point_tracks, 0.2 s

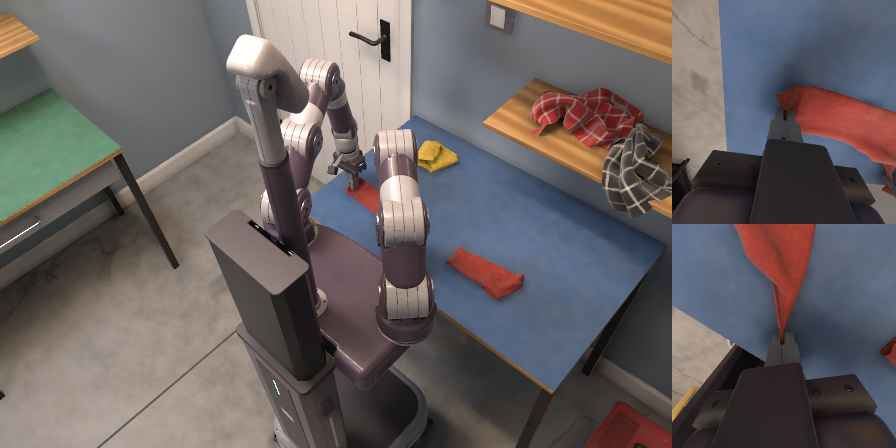R 166 80 1604, 9 58 81, 99 -12 -2, 4. L 54 -128 1788, 13 67 73, 72 44 -53, 4. Base. Camera 2066, -9 -64 -76
0: (392.9, 226.8, 1.507)
1: (388.9, 251.3, 1.604)
2: (397.3, 250.3, 1.604)
10: (347.6, 154.3, 1.700)
11: (354.8, 184.3, 1.782)
12: (349.3, 181.3, 1.794)
base: (0.000, 0.000, 0.000)

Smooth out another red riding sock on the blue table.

0: (392.3, 230.0, 1.500)
1: (389.1, 255.4, 1.595)
2: (396.1, 254.5, 1.595)
10: (347.3, 154.9, 1.697)
11: (354.2, 184.8, 1.779)
12: (349.1, 182.0, 1.791)
